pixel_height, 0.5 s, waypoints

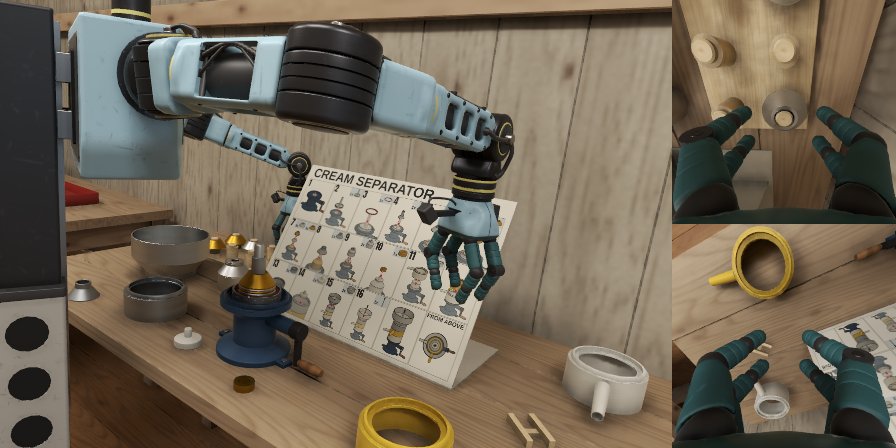R 204 243 715, 0 100 0, -49 0 87, 37, tips 19 -26 132, 19 27 131, -19 26 131, -19 -25 131. L -89 384 1403, -1 100 -1, 61 1 79, 67, tips 19 42 131, 19 -41 131, -19 -42 131, -19 41 131. Base. Camera 473, 2 22 97, 100 -9 0

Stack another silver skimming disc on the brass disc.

R457285230500500500500t500500500i500500500m500500500r500500500 L292258038501499500501t500500500i500500500m500500500r500500500 B500500500
